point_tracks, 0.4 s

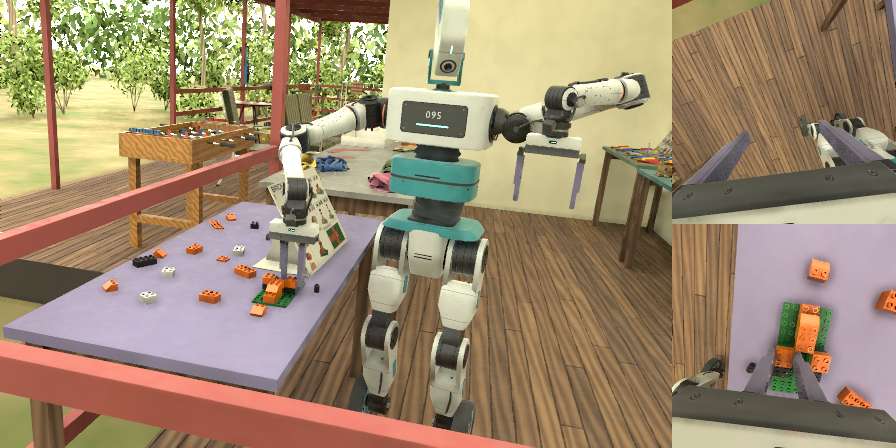R -123 156 1583, -7 96 27, -97 -12 19, 34. L 540 -63 1483, -7 96 26, -91 -17 38, 128. Base. Camera 618, 7 -96 -26
0: (292.8, 237.9, 1.551)
1: (300.1, 280.5, 1.578)
2: (281.4, 277.7, 1.589)
10: (550.5, 152.9, 1.452)
11: (513.4, 194.5, 1.511)
12: (573.1, 203.2, 1.455)
base: (0.000, 0.000, 0.000)

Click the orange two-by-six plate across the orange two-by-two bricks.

0: (292.6, 232.0, 1.547)
1: (301.9, 275.1, 1.573)
2: (279.3, 271.8, 1.586)
10: (550.5, 152.9, 1.452)
11: (513.4, 194.6, 1.511)
12: (573.1, 203.3, 1.455)
